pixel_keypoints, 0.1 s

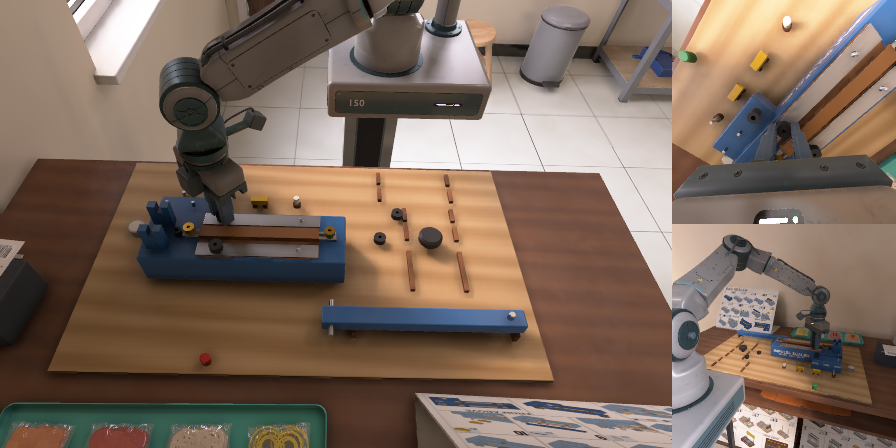R -188 -20 721, -2 63 77, 72 55 -43, 20. Base. Camera 646, 3 -63 -77

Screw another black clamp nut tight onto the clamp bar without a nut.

R371397501373470501399490501 B500500500
